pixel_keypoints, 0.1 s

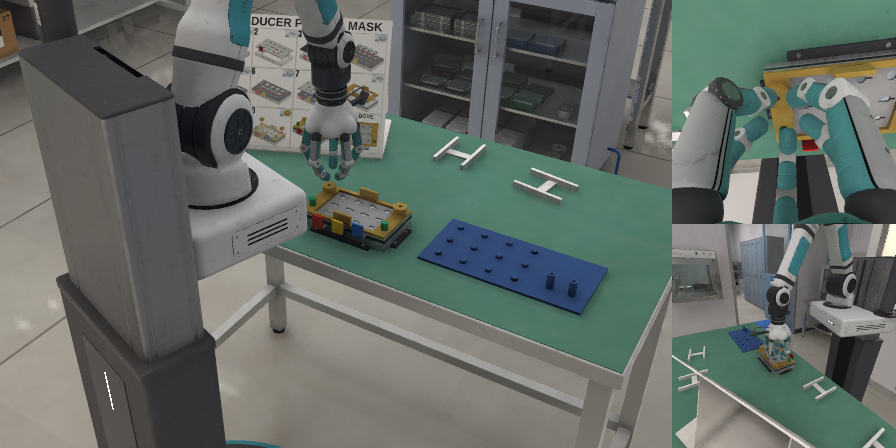R -8 -109 1651, 1 83 56, -6 56 -83, 31, tips 0 -24 146, 20 -10 146, 14 18 146, -10 21 146, -24 -5 146. Base. Camera 919, -1 -83 -56

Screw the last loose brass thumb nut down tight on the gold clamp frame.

R500331494496403495505423493t500499500i503502501m501501501r496499501l500498501 B500500500
